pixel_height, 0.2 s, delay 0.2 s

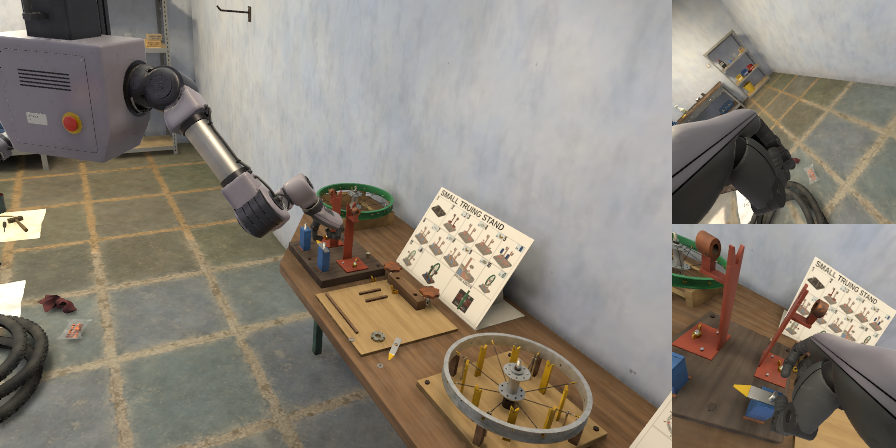R 14 735 1441, -5 99 10, 96 2 27, 12, tips 15 27 109, 23 65 109, 5 43 74, -11 40 66, -27 38 59. L -911 586 1725, 0 100 1, 17 1 -99, 0, tips 21 -44 81, 20 -47 125, 5 -44 74, -11 -40 66, -27 -38 60. Base. Camera 871, 3 42 90, 100 -6 0

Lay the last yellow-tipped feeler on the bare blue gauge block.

R326240135500500500501t500499500i499500501m500500500r500501499l500500500 L064151282500500500500t500500500i500499500m500500500r500500500l500501500 B466470499
